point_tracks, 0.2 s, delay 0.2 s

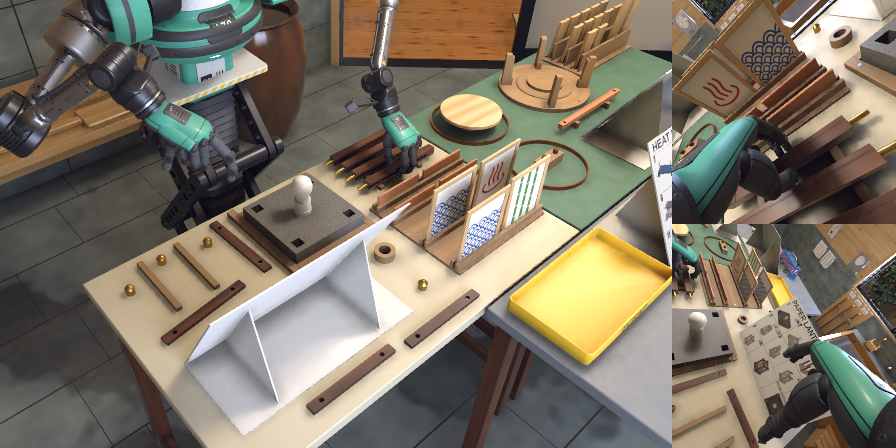R -240 -97 1080, -1 74 67, 99 11 -11, 96, tips 15 -12 123, 24 105 124, 6 106 125, -10 40 66, -21 39 59. L 155 -146 1575, -1 74 67, -65 -52 56, 28, tips 15 -25 124, 24 -68 125, 6 -68 126, -10 -40 66, -22 -39 59. Base. Camera 980, 1 -74 -67
0: (187.3, 108.0, 1.000)
1: (166.1, 164.2, 1.087)
2: (230.1, 170.6, 1.074)
3: (0.015, -0.012, 0.123)
4: (0.024, 0.105, 0.124)
5: (0.006, 0.106, 0.125)
6: (-0.010, 0.040, 0.066)
7: (-0.021, 0.039, 0.059)
10: (399.6, 125.8, 1.494)
11: (389.2, 161.2, 1.588)
12: (402.4, 169.9, 1.561)
13: (0.015, -0.025, 0.124)
14: (0.024, -0.068, 0.125)
15: (0.006, -0.068, 0.126)
16: (-0.010, -0.040, 0.066)
17: (-0.022, -0.039, 0.059)
base: (0.000, 0.000, 0.000)

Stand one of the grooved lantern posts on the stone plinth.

0: (187.3, 108.1, 1.000)
1: (166.1, 164.3, 1.087)
2: (230.0, 170.7, 1.074)
4: (0.023, 0.106, 0.124)
10: (399.6, 125.8, 1.494)
11: (392.8, 163.6, 1.581)
12: (398.8, 167.5, 1.569)
13: (0.017, -0.047, 0.120)
14: (0.021, -0.058, 0.123)
15: (0.004, -0.057, 0.122)
16: (-0.010, -0.040, 0.067)
17: (-0.021, -0.039, 0.059)
